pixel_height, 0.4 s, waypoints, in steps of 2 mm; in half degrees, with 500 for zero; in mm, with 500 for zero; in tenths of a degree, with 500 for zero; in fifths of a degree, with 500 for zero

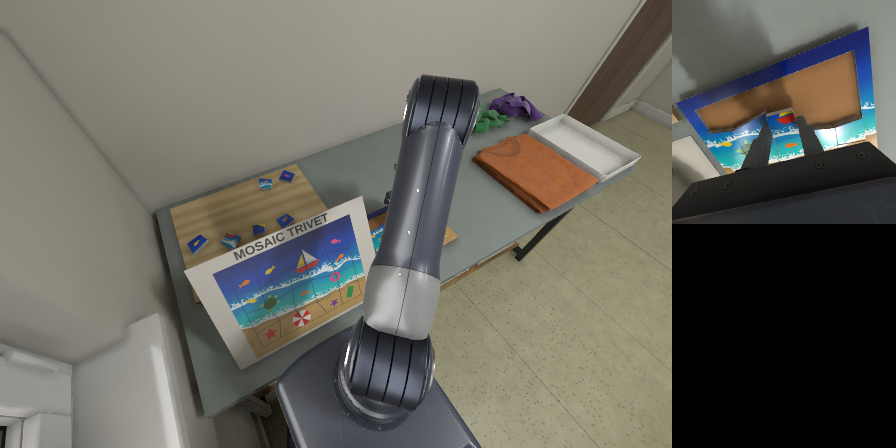R 203 737 589, 0 100 0, 89 0 45, 38. Base. Head -29 53. Camera 1590, 0 80 60, 100 0 0

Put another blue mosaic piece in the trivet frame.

R398216425500501501494 B500501500
